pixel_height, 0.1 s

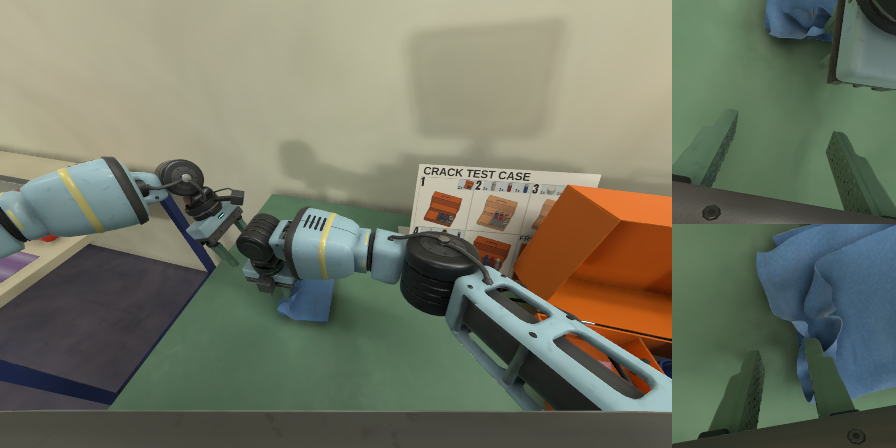R -145 523 289, -2 100 0, 98 2 -18, 32. L -234 434 358, 35 93 -10, -26 -1 -97, 70. Base. Head 0 44. Camera 549, 0 70 72, 100 0 0

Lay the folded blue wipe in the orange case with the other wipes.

R278292026500500500500 L241248115 E500500
